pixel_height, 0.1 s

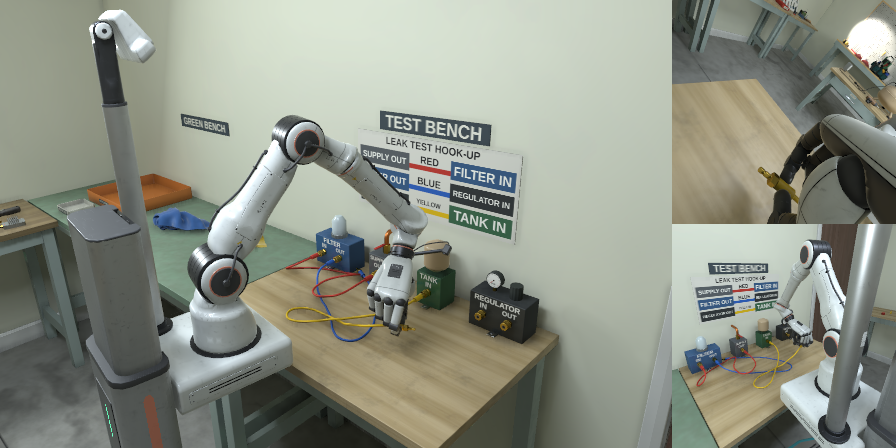R 135 802 1253, -4 100 -1, -39 -3 -92, 0, tips 25 50 154, 27 80 156, 9 64 89, -14 60 79, -31 59 73. Base. Camera 874, -1 37 93, 100 3 0

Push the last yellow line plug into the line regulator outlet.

R410331068500481498499t503515494i502486492m500500500r499500500l501500500
